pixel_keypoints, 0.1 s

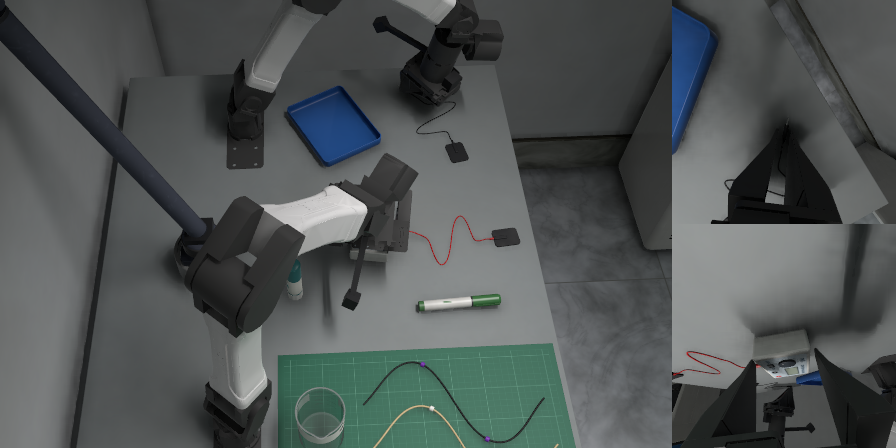R 57 33 1290, 7 0 100, -99 -9 7, 75. L 139 -276 1517, -16 44 89, 69 -59 42, 16. Camera 1121, 0 -56 -83

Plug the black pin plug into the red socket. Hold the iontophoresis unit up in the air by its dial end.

R530535510560534509505527509 L584236503574287503563300503
